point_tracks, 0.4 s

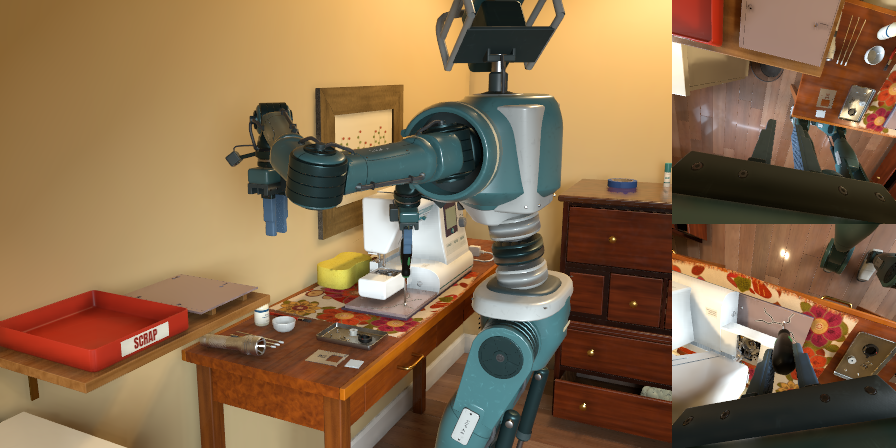R 181 56 1756, 3 89 46, -1 46 -89, 25. L -116 8 1324, 1 98 21, 51 -19 84, 23. Base. Camera 1382, -2 -98 -21
0: (406.6, 202.4, 1.701)
1: (405.0, 240.4, 1.776)
2: (406.5, 249.0, 1.735)
10: (273.4, 165.2, 1.299)
11: (281.7, 224.8, 1.343)
12: (268.8, 229.1, 1.306)
base: (0.000, 0.000, 0.000)

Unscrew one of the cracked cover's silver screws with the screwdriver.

0: (406.0, 202.7, 1.699)
1: (408.4, 243.5, 1.760)
2: (402.6, 246.1, 1.749)
10: (273.6, 165.2, 1.299)
11: (281.9, 224.8, 1.343)
12: (269.0, 229.1, 1.306)
